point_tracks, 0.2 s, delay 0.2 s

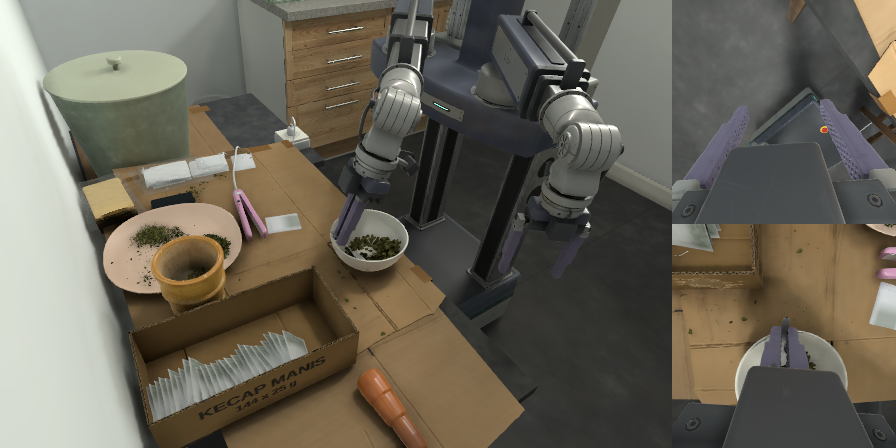R 9 22 761, -34 79 50, -39 -61 69, 5. L 337 76 737, -4 76 65, -99 -10 5, 80. Camera 608, 4 -76 -65
0: (365.5, 178.2, 0.701)
1: (343.0, 239.5, 0.753)
2: (337.4, 230.7, 0.770)
10: (555.4, 212.9, 0.660)
11: (500.2, 263.8, 0.740)
12: (559.1, 269.7, 0.735)

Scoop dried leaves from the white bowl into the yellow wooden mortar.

0: (364.6, 179.0, 0.702)
1: (345.2, 240.4, 0.756)
2: (339.5, 231.3, 0.775)
10: (555.3, 213.0, 0.660)
11: (500.2, 263.9, 0.740)
12: (559.1, 269.8, 0.735)
